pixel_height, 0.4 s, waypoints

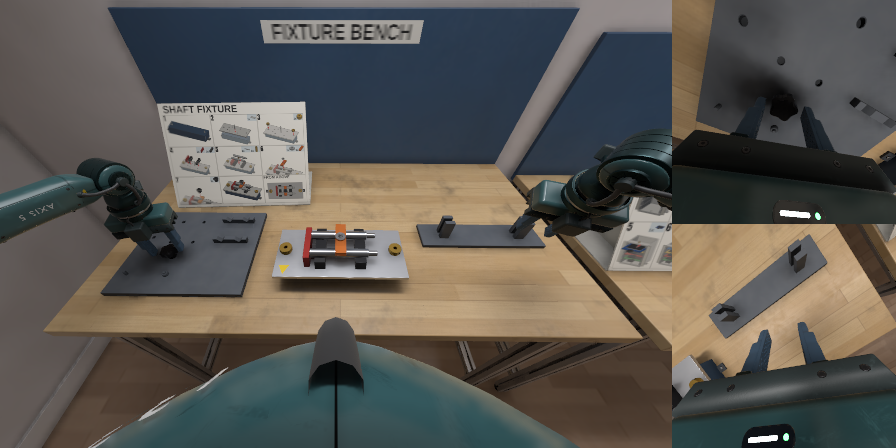R 398 339 321, 17 91 37, 92 -1 -40, 38. L -419 457 362, 0 100 0, 97 0 25, 50. Base. Head 0 46. Camera 491, 0 72 70, 100 0 0

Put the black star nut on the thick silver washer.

R535226152 L167250023500500500500 E500500
